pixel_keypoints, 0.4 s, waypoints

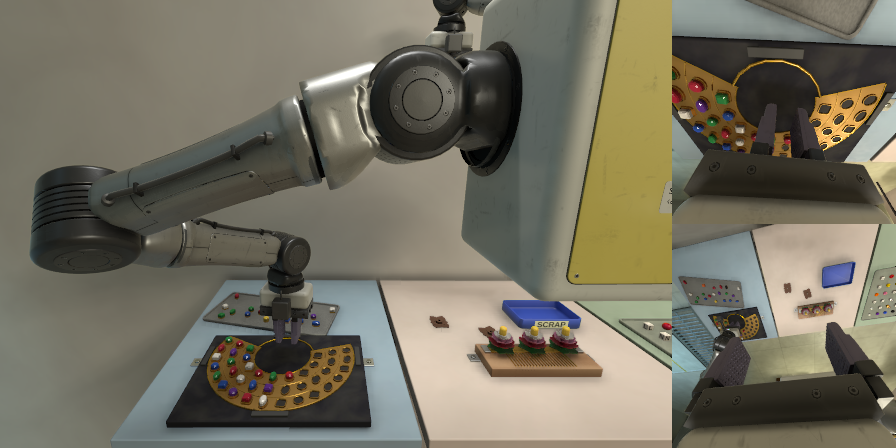R 255 -328 814, -1 97 25, 100 0 2, 94. L -97 221 706, 0 97 25, 99 4 -13, 21. Camera 456, 1 -97 -25

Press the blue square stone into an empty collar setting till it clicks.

R612204500 L449553674459624666441622669
